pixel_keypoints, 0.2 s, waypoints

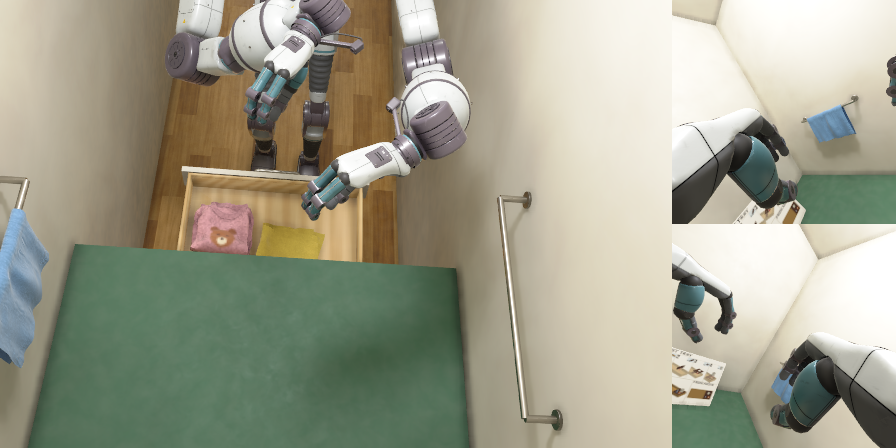R -137 -222 1267, -41 84 36, -36 21 -91, 44, tips 21 26 153, 30 90 155, 6 90 155. L -25 -38 1176, -60 60 53, 58 -13 81, 44, tips 21 -25 153, 30 -90 154, 6 -90 154. Base. Camera 2385, 11 -45 -88

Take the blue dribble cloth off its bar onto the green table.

R454252500437334498425336502t500500500m500500500 L525406500495466498476471502t500500500m500500500 B513501489
